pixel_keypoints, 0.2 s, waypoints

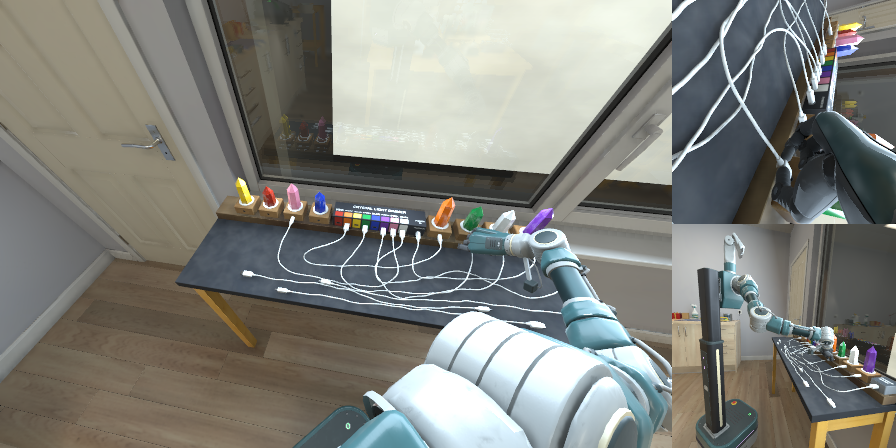R 440 75 795, 13 8 99, -98 -12 14, 1, tips 17 36 107, 19 57 109, 6 45 63, -10 42 56, -22 42 51. Base. Head -35 48. Camera 695, 0 -67 -75

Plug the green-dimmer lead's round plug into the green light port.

R649530506636531504627530506t504524483i505476481m500499501r500500500l500500500 B500500500
